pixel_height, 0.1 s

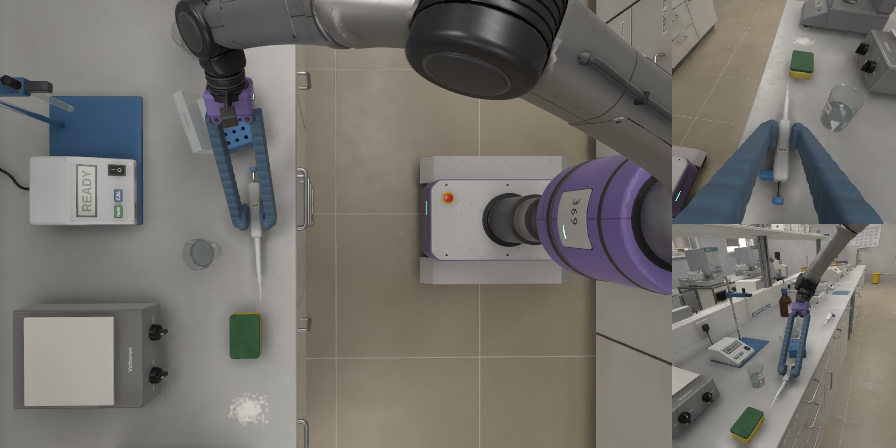R -152 990 11, 3 72 -69, -100 1 -4, 25. Camera 1028, 2 100 -1, 100 -2 0

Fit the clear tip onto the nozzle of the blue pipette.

R254215037500500501537
